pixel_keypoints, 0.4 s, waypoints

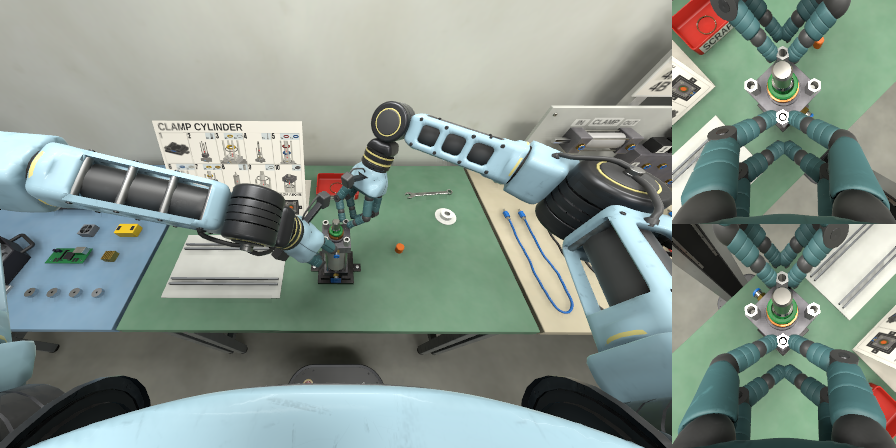R 36 -14 538, -31 77 55, -71 -57 40, 7, tips 18 -12 130, 19 11 130, -19 6 128, -19 -5 128. L -36 50 495, 31 27 91, 71 57 -41, 7, tips 19 10 129, 19 -13 130, -19 -5 128, -19 5 128. Base. Head 0 54. Camera 621, 0 -58 -81

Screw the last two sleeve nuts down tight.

R546439458518500489516490490t500499500i500501500m500501500r500499500 L447489554482533511480521512t500501500i500499500m500499500r500501500 B500500500
